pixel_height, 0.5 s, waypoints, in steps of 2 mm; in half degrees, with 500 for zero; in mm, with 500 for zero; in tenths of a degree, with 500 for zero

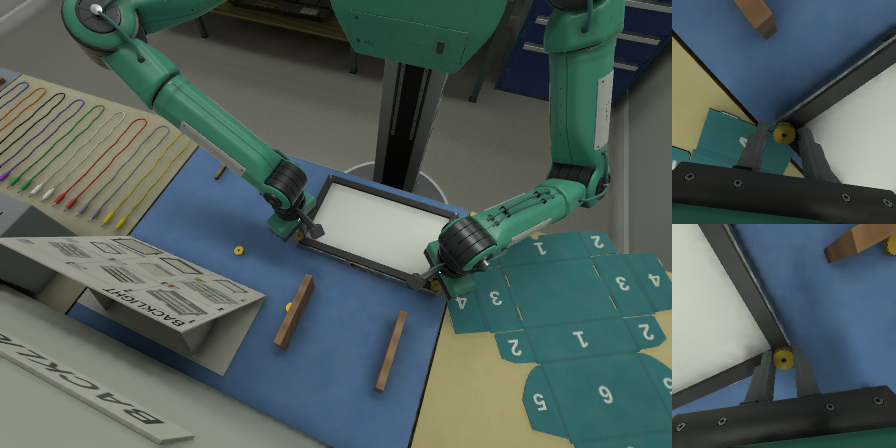R -115 731 383, 1 100 0, -63 0 -78, 20. L 202 729 252, -1 100 0, -33 0 94, 35. Base. Camera 1549, -3 87 49, 100 3 0

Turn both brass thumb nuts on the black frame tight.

R297234408500500500480 L436284409500500500465 B500500500
